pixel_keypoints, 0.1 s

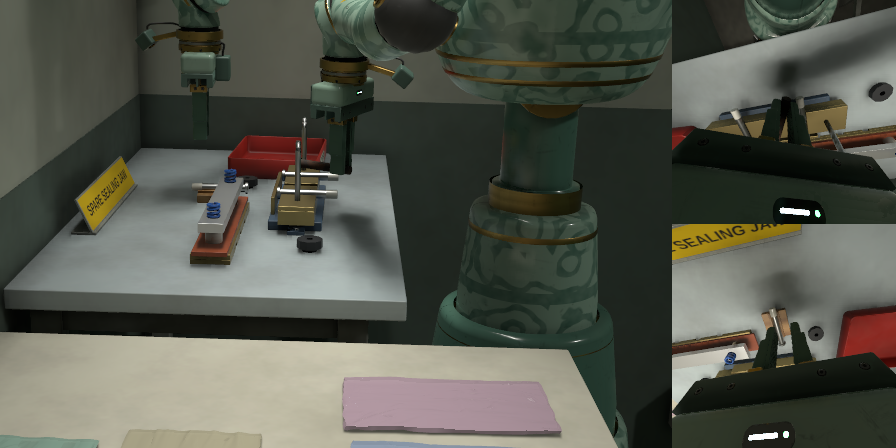R -206 -144 1587, -2 96 28, -3 -28 96, 19. L 7 -85 1492, -3 96 28, -44 24 -87, 11. Base. Camera 1202, 3 -96 -27

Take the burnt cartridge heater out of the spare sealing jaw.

R363246494 L519293480511421485522418476 B500500500
